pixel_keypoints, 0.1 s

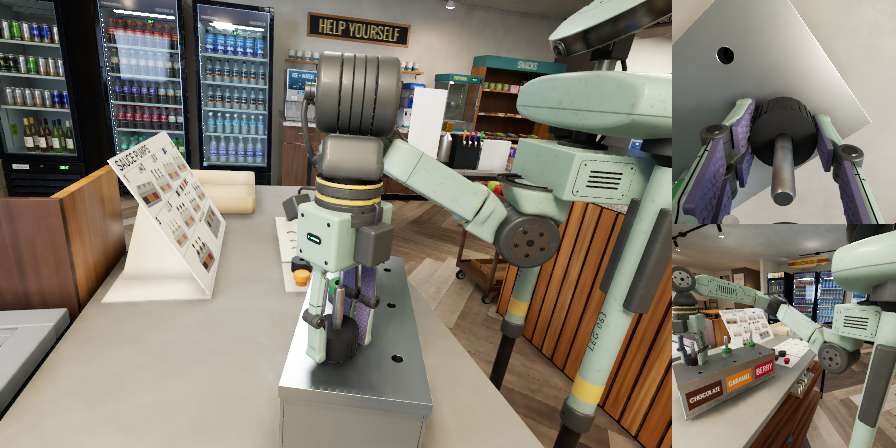R 0 119 405, -7 94 32, -69 19 -70, 46. Base. Camera 397, 8 -94 -34

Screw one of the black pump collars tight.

R505507505522656470473664544 B500500500
